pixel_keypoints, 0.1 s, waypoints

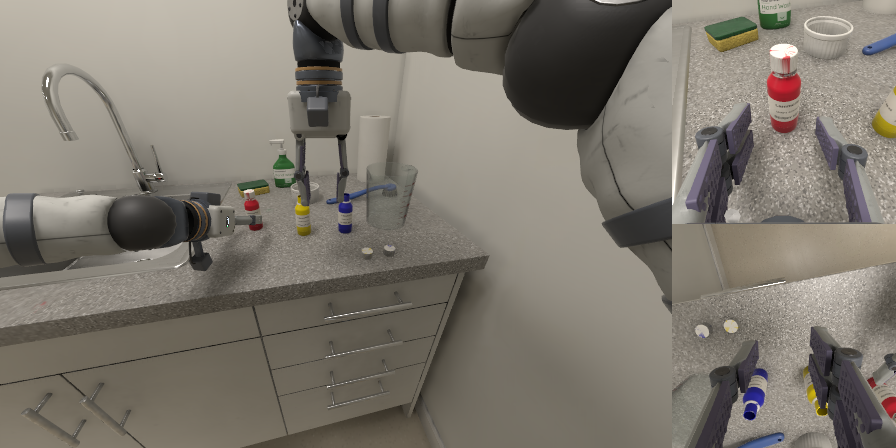R -22 -56 382, 0 87 50, -100 1 -2, 46. L -212 -12 502, 11 -5 99, 99 6 -11, 58. Camera 297, 0 -87 -50

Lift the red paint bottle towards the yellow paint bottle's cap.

R485334504501457451473444553 L388483630431484602404482599
